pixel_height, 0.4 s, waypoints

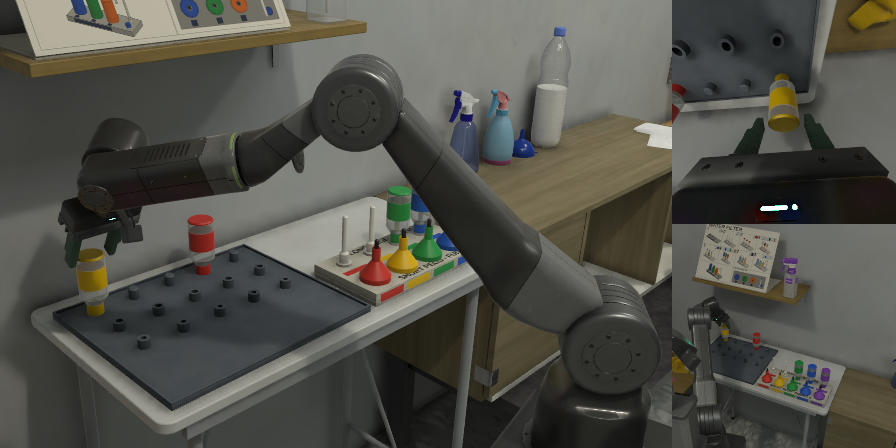R -376 522 1096, -35 87 36, -70 0 -71, 57. Base. Camera 641, 1 39 92, 100 -2 0

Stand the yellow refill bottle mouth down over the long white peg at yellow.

R090269084 B500500500
